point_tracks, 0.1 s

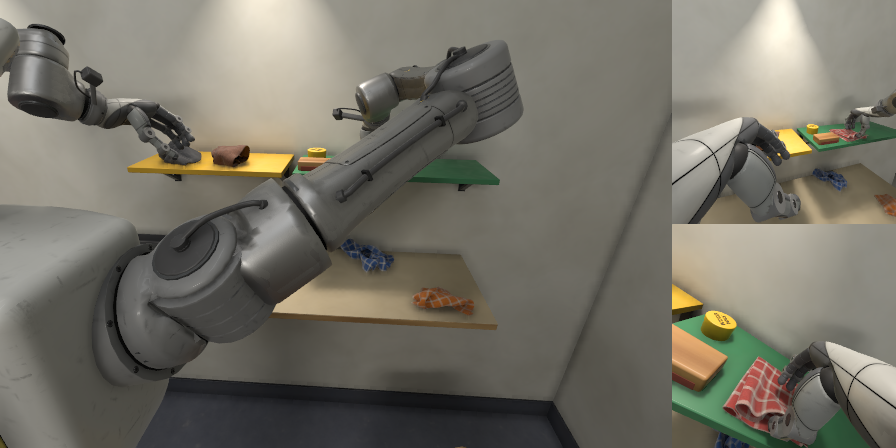R 93 -181 955, 2 79 61, 17 -60 78, 45, tips 14 20 134, 25 81 135, 6 82 135, -11 82 132. L -334 -169 732, 64 62 45, -7 63 -78, 50, tips 13 -18 134, 25 -83 136, 6 -84 135, -11 -84 132. Base. Camera 622, 2 -91 -42
0: (370.2, 115.7, 0.882)
1: (367.1, 163.5, 0.930)
2: (369.4, 152.8, 0.980)
3: (0.014, 0.020, 0.134)
4: (0.025, 0.081, 0.135)
5: (0.006, 0.082, 0.135)
6: (-0.011, 0.082, 0.132)
10: (127.2, 99.9, 0.678)
11: (171.3, 151.6, 0.705)
12: (185.1, 136.9, 0.759)
13: (0.013, -0.018, 0.134)
14: (0.025, -0.083, 0.136)
15: (0.006, -0.084, 0.135)
16: (-0.011, -0.084, 0.132)
base: (0.000, 0.000, 0.000)

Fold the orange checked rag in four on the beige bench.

0: (370.3, 115.6, 0.879)
1: (367.3, 163.5, 0.927)
2: (369.6, 152.9, 0.978)
6: (-0.011, 0.081, 0.131)
10: (127.3, 99.9, 0.678)
11: (171.4, 151.6, 0.705)
12: (185.2, 137.0, 0.759)
13: (0.013, -0.018, 0.135)
